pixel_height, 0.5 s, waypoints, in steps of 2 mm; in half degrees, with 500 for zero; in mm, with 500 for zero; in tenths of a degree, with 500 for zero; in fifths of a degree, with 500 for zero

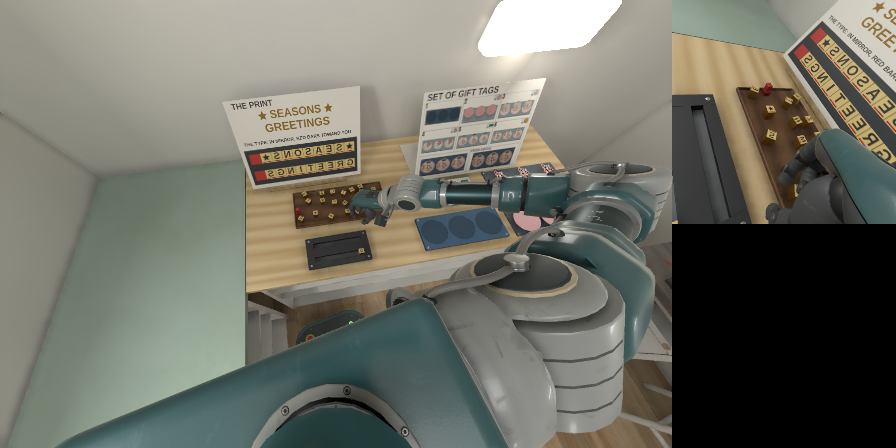R 75 659 340, -9 99 -12, -79 0 61, 10, tips 15 29 124, 15 65 126, 6 42 72, -10 40 64, -22 39 59. Base. Head -20 64. Camera 1521, 0 90 44, 100 0 0

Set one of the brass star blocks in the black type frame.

R357208428495469504501t500500500i500499500m500501502r500500502l500500500 B500500500
